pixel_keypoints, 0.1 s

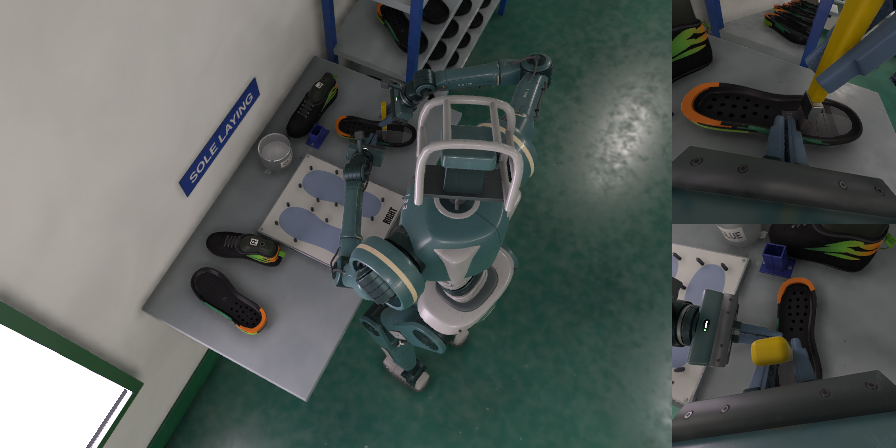R 145 -322 1927, -51 37 78, -2 -91 42, 21. L 118 -273 1984, 29 -60 75, 95 25 -17, 3. Base. Camera 1715, -6 -43 -90

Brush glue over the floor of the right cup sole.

R561310504539344506538336502 L526401502540374502531370503 B500500500
